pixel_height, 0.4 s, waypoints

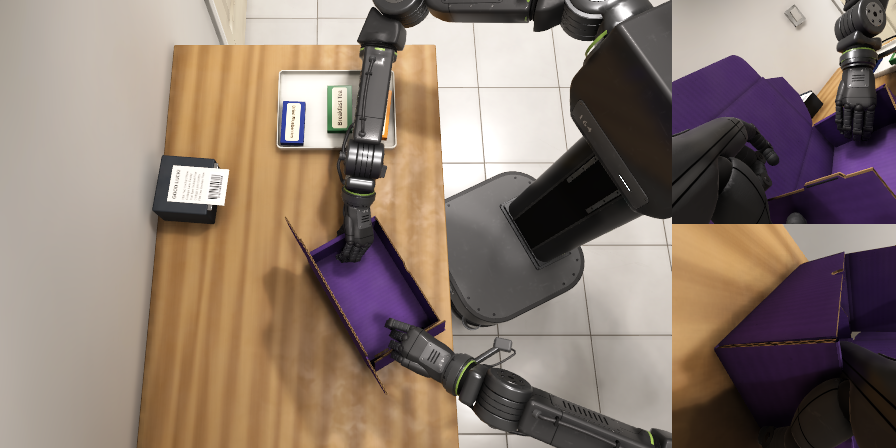R 15 1038 236, -50 82 -27, 45 -2 -89, 24, tips 13 21 105, 17 57 105, 3 58 105, -11 58 102, -23 60 92. L 113 918 50, -34 91 22, 77 41 -49, 30, tips 12 -10 91, 13 -68 91, 5 -36 62, -8 -34 56, -18 -33 50. Base. Camera 1056, 0 96 26, 100 0 0

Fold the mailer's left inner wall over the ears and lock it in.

R343245012499500501499t500501500i501500500m500500500r500500500l500500500 L409347141494501491499t500500500i500500500m500500500r499500500l500500501 B500500500
